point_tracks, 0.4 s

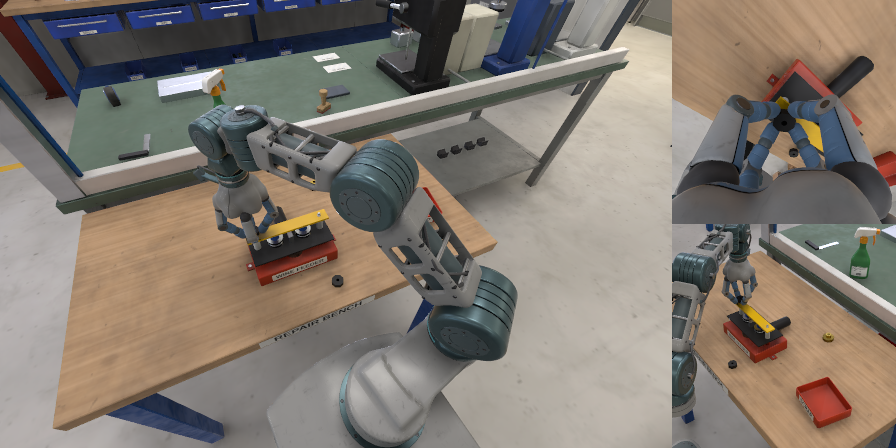R -198 14 705, 0 65 76, 94 -25 21, 23, tips 0 -20 157, 21 0 157, 0 22 156, -22 0 157. Base. Camera 688, 0 -65 -76
0: (238.3, 192.0, 0.613)
1: (241.5, 231.4, 0.700)
2: (260.1, 226.7, 0.709)
3: (0.000, -0.020, 0.157)
4: (0.021, 0.000, 0.157)
5: (0.000, 0.022, 0.156)
6: (-0.022, 0.000, 0.157)
base: (0.000, 0.000, 0.000)

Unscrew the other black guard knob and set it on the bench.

0: (238.5, 191.7, 0.612)
1: (247.8, 233.1, 0.696)
2: (254.4, 224.6, 0.712)
3: (0.000, 0.011, 0.137)
4: (-0.023, 0.000, 0.123)
5: (0.000, -0.019, 0.125)
6: (0.021, 0.000, 0.124)
